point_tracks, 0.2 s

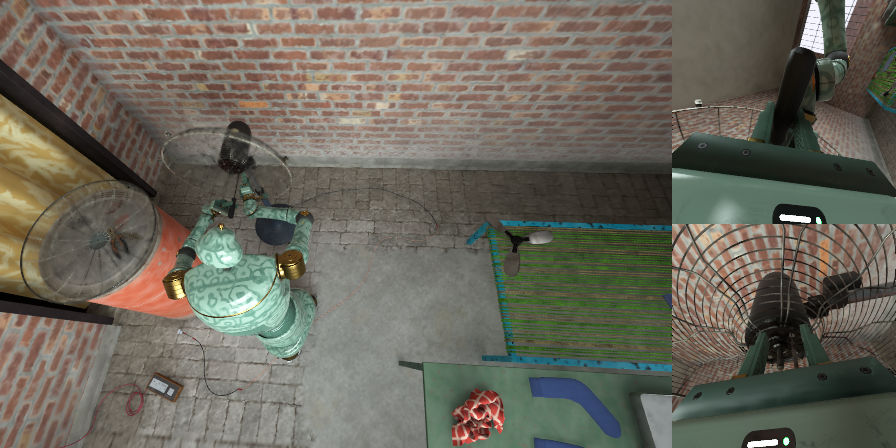R -496 -255 1617, -26 -89 37, 5 36 93, 44. L -545 -102 1565, 83 -14 -53, 54 37 75, 26. Base. Camera 2359, -4 -40 -91
0: (248.1, 195.3, 1.574)
1: (242.7, 173.5, 1.588)
2: (246.7, 179.5, 1.647)
10: (218.4, 207.6, 1.629)
11: (235.9, 205.6, 1.582)
12: (228.9, 202.0, 1.548)
base: (0.000, 0.000, 0.000)

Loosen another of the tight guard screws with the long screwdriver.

0: (248.1, 195.3, 1.574)
1: (242.7, 173.5, 1.587)
2: (246.7, 179.5, 1.647)
10: (218.3, 207.4, 1.630)
11: (233.9, 204.5, 1.574)
12: (230.8, 202.8, 1.558)
base: (0.000, 0.000, -0.001)
